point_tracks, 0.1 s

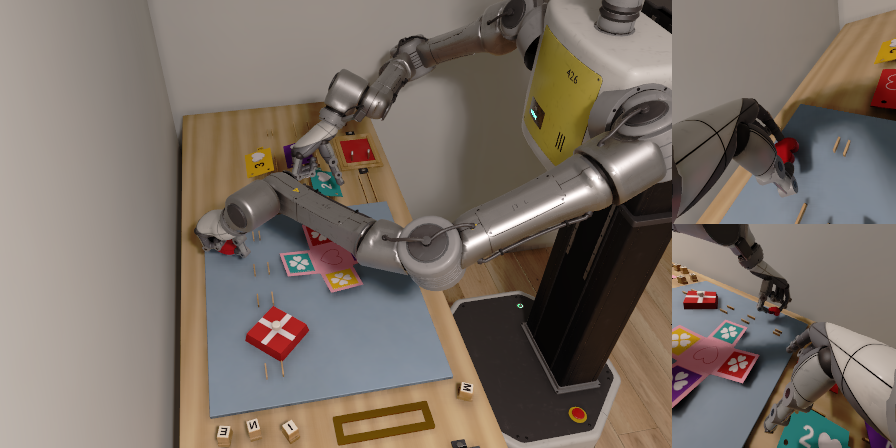R -46 -87 1373, 12 92 37, -95 22 -23, 73, tips 9 -10 133, 17 112 134, 7 47 80, -11 43 71. L -236 53 1278, 5 63 78, 90 30 -30, 22, tips 15 -22 122, 18 -74 123, 7 -48 72, -11 -45 64. Base. Camera 942, 0 -73 -68
0: (307.9, 135.2, 1.329)
1: (334.1, 181.4, 1.384)
2: (295.8, 189.6, 1.363)
3: (0.009, -0.010, 0.133)
4: (0.017, 0.112, 0.134)
5: (0.007, 0.047, 0.080)
6: (-0.011, 0.043, 0.071)
10: (214.7, 211.7, 1.185)
11: (234.6, 250.4, 1.272)
12: (218.0, 244.2, 1.285)
13: (0.015, -0.022, 0.122)
14: (0.018, -0.074, 0.123)
15: (0.007, -0.048, 0.072)
16: (-0.011, -0.045, 0.064)
base: (0.000, 0.000, 0.000)

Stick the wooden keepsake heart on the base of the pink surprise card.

0: (308.1, 135.2, 1.329)
1: (334.2, 181.4, 1.384)
2: (296.0, 189.6, 1.362)
3: (0.008, -0.010, 0.132)
5: (0.006, 0.047, 0.080)
6: (-0.011, 0.044, 0.071)
10: (232.0, 205.6, 1.172)
11: (248.2, 243.9, 1.261)
12: (237.3, 239.9, 1.270)
13: (0.016, -0.025, 0.122)
14: (0.018, -0.071, 0.122)
15: (0.007, -0.048, 0.073)
